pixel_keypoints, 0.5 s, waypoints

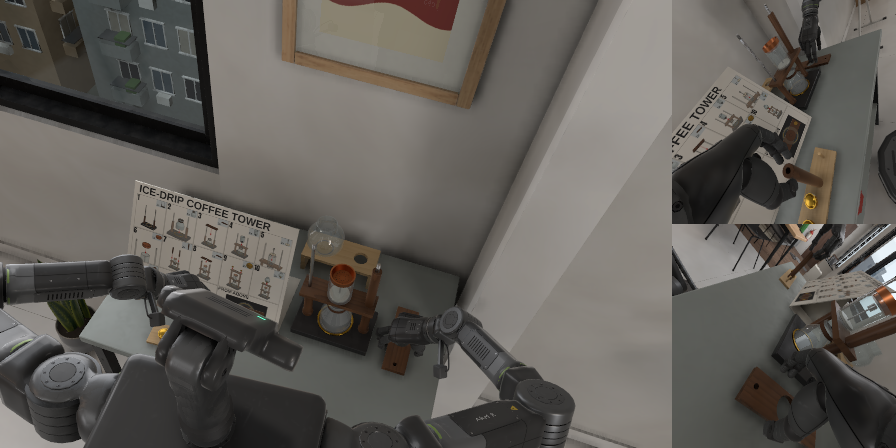R 157 303 1399, -4 51 86, -95 -28 12, 72, tips 15 3 125, 24 90 125, 6 90 125, -10 40 66, -21 39 60. L -328 201 1292, -9 64 76, -84 36 -40, 28, tips 15 -26 124, 24 -69 125, 6 -69 125, -10 -40 66, -21 -39 59. Base. Camera 2037, 9 -64 -76

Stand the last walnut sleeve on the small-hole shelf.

R570657500582692500544673500t500499500i500500500m500500500r500500500l500500500 L349593507344644506367627508t499501500i501499501m500501500r500500500l500500500 B500500500
